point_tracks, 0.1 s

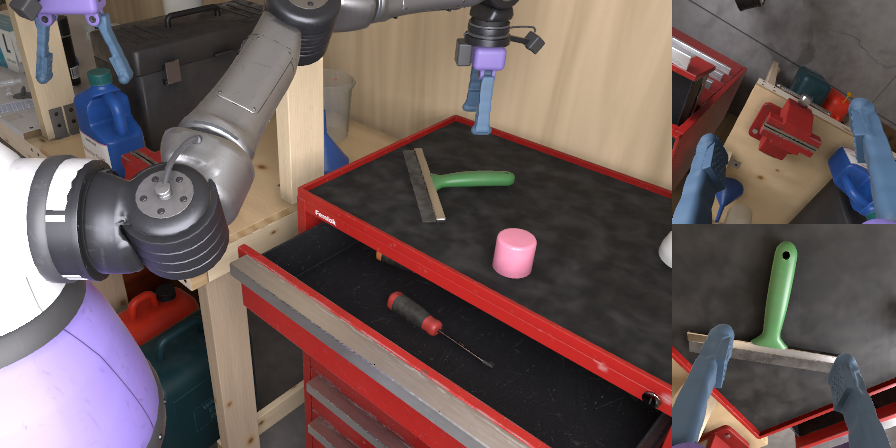R 233 -182 1052, -1 84 54, -2 54 -84, 80. L -358 -214 905, 0 84 55, -100 0 1, 100. Camera 562, 0 -84 -55
0: (485.8, 40.7, 0.987)
1: (471.1, 101.7, 1.094)
2: (481.3, 125.4, 1.010)
10: (63.8, -15.5, 0.839)
11: (41.5, 72.3, 0.905)
12: (125.6, 72.5, 0.904)

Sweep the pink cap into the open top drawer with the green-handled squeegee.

0: (483.7, 62.3, 1.017)
1: (468.6, 119.1, 1.125)
2: (481.4, 144.0, 1.041)
10: (63.7, -15.6, 0.839)
11: (41.3, 72.3, 0.905)
12: (125.5, 72.6, 0.904)
